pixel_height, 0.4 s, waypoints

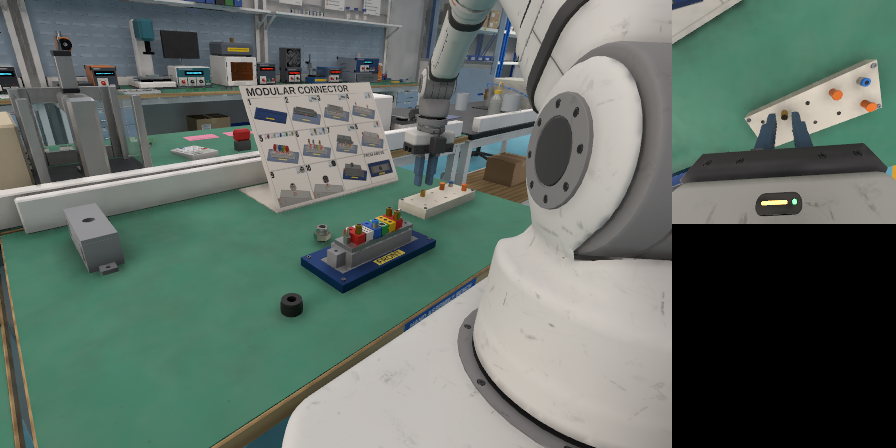R 227 282 878, 0 100 0, 93 0 37, 22. Base. Camera 346, 2 42 91, 100 -4 0

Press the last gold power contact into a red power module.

R422182059500500500500 B500500500
